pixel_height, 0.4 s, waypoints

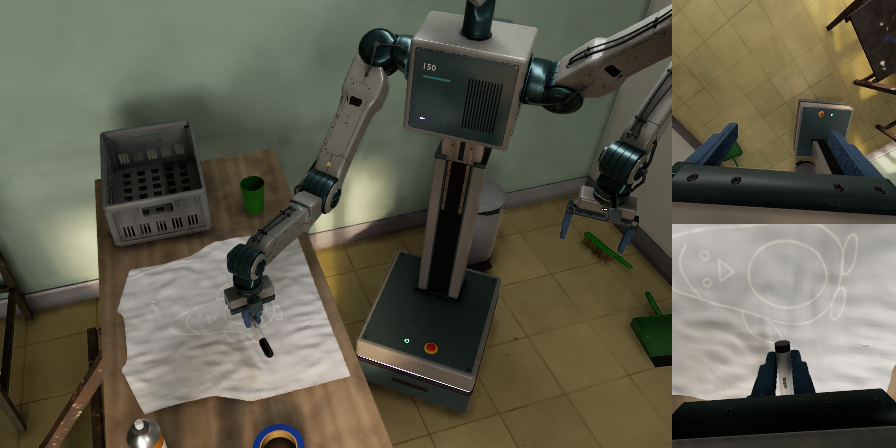R -203 1218 969, -2 100 1, 89 2 46, 16. L 560 937 969, 0 100 0, -93 0 37, 110. Camera 1298, 0 68 74, 100 0 0

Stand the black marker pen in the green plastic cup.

R248295138508488530495 L592239361500500500500
